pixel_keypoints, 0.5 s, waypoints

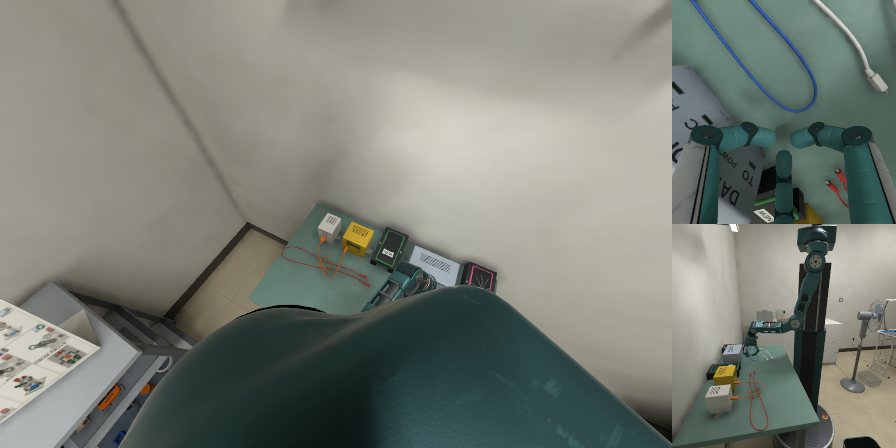R 278 257 845, 0 49 87, -100 3 -2, 19, tips 0 -19 137, 15 8 136, -15 8 136. Base. Head -38 57. Camera 896, 0 -54 -84

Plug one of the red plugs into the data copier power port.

R558568509555589500543577514t500493499i507505500m493504501 B500500500
